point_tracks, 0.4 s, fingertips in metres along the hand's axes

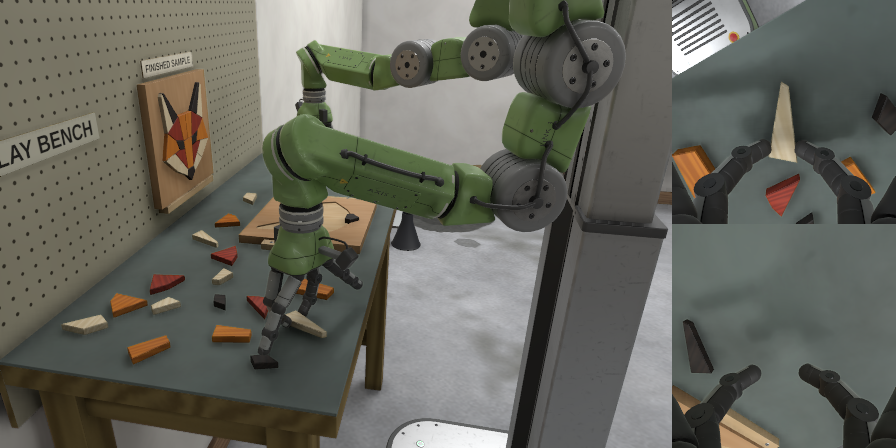R -57 -182 1393, 0 92 39, 83 -22 52, 126, tips 18 -103 128, 18 106 126, -18 21 146, -18 -29 147. L -48 138 757, -1 92 40, -63 30 -71, 126, tips 18 95 134, 18 -106 126, -18 -18 147, -18 18 147. Base. Camera 449, 0 -92 -39
0: (313.4, 111.4, 1.345)
1: (290.6, 160.1, 1.355)
2: (336.3, 151.9, 1.431)
3 thumb: (0.018, -0.103, 0.128)
4 index: (0.018, 0.106, 0.126)
5 middle: (-0.018, 0.021, 0.146)
6 ring: (-0.018, -0.029, 0.147)
10: (301.0, 243.0, 0.710)
11: (266.5, 339.5, 0.705)
12: (334.2, 296.5, 0.809)
13 thumb: (0.018, 0.095, 0.134)
14 index: (0.018, -0.106, 0.126)
15 middle: (-0.018, -0.018, 0.147)
16 ring: (-0.018, 0.018, 0.147)
base: (0.000, 0.000, 0.000)

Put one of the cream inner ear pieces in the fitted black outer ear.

0: (313.5, 111.4, 1.346)
1: (290.6, 160.1, 1.355)
2: (336.3, 151.9, 1.431)
6 ring: (-0.018, -0.030, 0.147)
10: (299.0, 206.7, 0.739)
11: (257.6, 293.6, 0.748)
12: (339.8, 267.1, 0.825)
15 middle: (-0.018, -0.012, 0.146)
16 ring: (-0.018, 0.012, 0.146)
